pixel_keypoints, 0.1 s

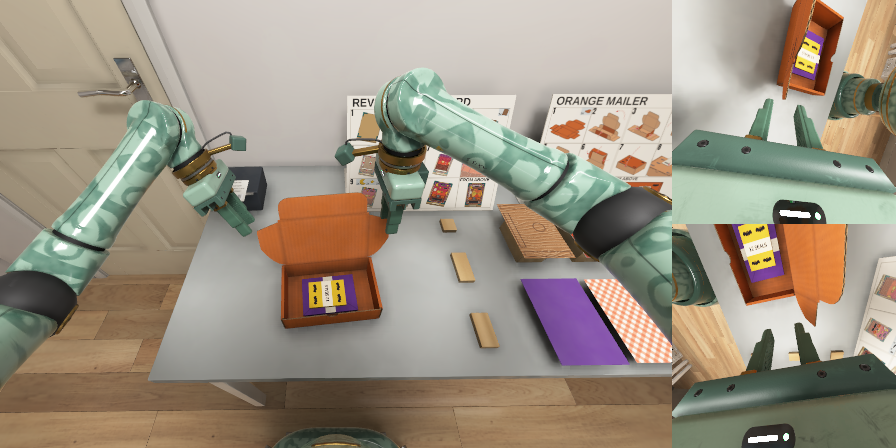R 98 -8 508, 1 71 71, -12 -70 70, 30. L -179 -1 544, 46 71 54, 11 56 -82, 30. Base. Head 0 51. Camera 592, 0 -63 -78

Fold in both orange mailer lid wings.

R553382592550482551543461556 L366426500 B500500500
